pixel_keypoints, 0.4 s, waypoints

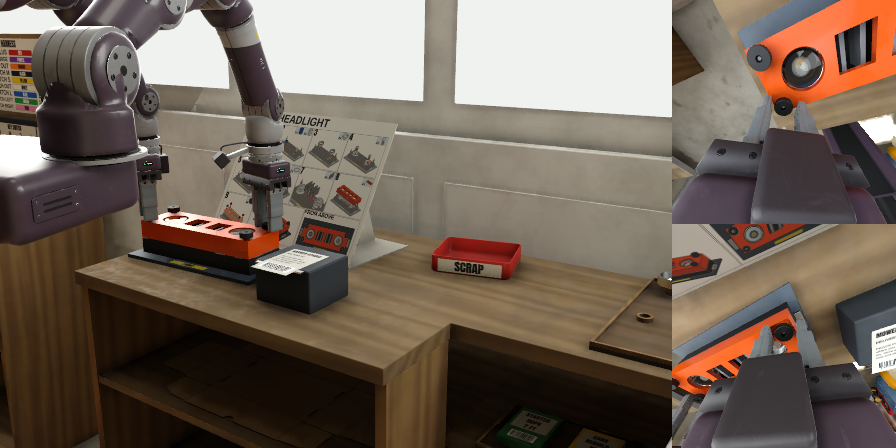R -130 -3 1415, 2 96 27, 63 20 -75, 35. L -380 -25 1497, 2 96 28, 40 25 -88, 35. Base. Camera 470, -1 -96 -27

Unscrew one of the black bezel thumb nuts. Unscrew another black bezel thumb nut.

R429404500437491503427502497 L308393500304485502323476499 B500500500
